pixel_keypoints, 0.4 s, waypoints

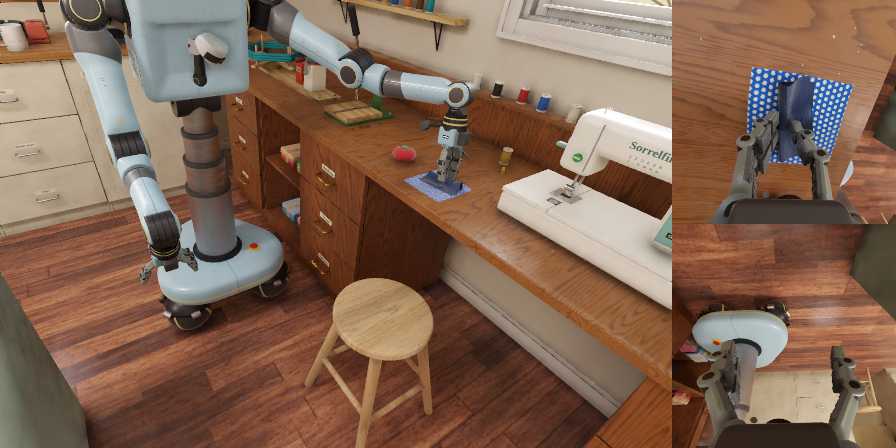R -452 132 1042, -27 54 80, -84 28 -47, 104. L 313 -134 1107, -6 90 43, -75 25 -62, 16. Camera 1295, 6 -81 -58

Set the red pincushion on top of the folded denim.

R330539500 L619355493605421488616416499
